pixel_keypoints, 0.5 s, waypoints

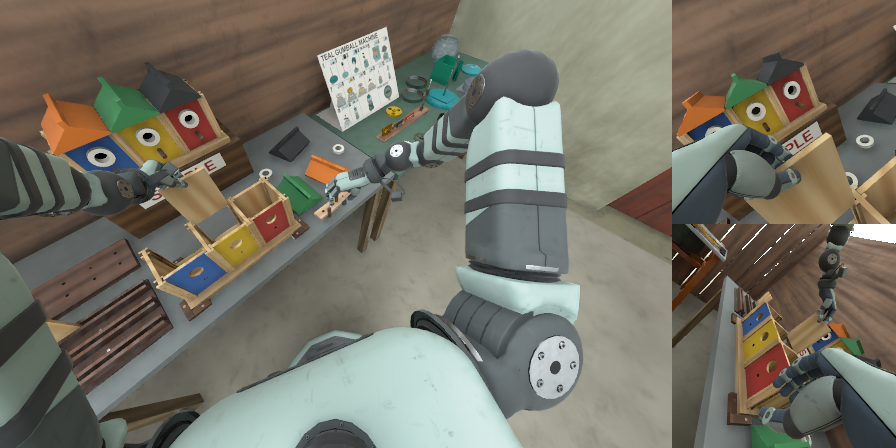R 7 -64 636, -34 54 77, -93 -6 -37, 24, tips 13 21 104, 18 58 106, 3 58 105, -10 58 102. L -371 -98 541, 24 16 96, 63 72 -28, 4, tips 13 -37 104, 18 -55 106, 3 -53 106, -9 -32 49. Base. Camera 1468, 0 -53 -85

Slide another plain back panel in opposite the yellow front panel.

R518420500509466503493464498t500499500i500500500m500500500 L323450659367473630365466625t500482491i500509497m501509496r500500500 B500500500
